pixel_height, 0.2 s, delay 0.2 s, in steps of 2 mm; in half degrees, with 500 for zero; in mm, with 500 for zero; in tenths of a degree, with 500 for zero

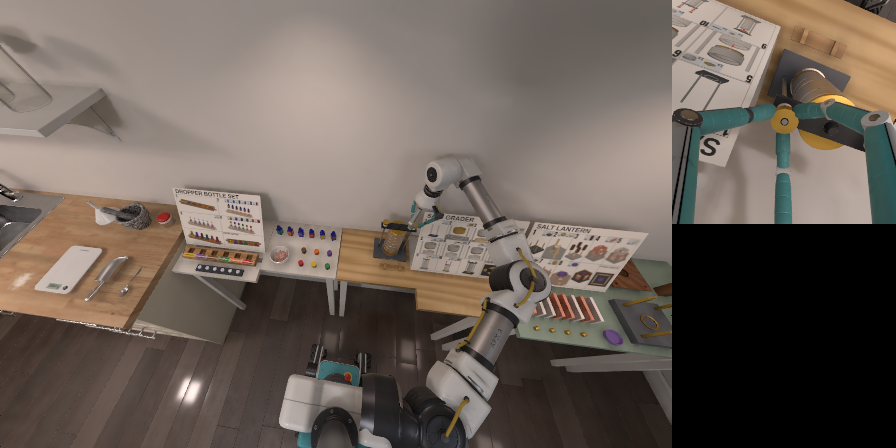R 324 770 524, 0 100 1, -95 0 30, 21, tips 0 -16 198, 14 9 198, -16 8 199. Base. Camera 1875, 0 82 57, 100 0 0

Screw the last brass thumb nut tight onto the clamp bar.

R414224552500585500503t500497500i502501500m499499500 B500500500
